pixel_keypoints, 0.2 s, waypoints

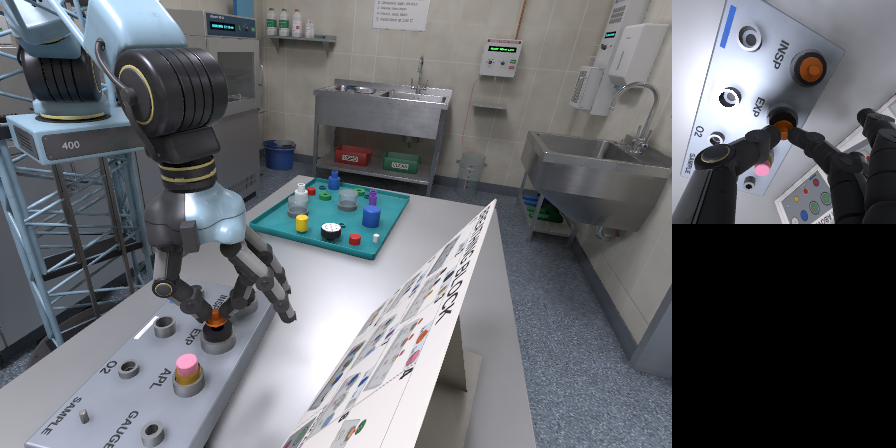R -165 111 510, 1 90 44, 98 -9 17, 7, tips 0 -16 176, 30 95 176, 0 14 178, -30 97 176. Base. Camera 439, 6 -90 -43

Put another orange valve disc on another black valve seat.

R365510507372627508388625506t500506498i500500500m500489495r500500500 B500500500
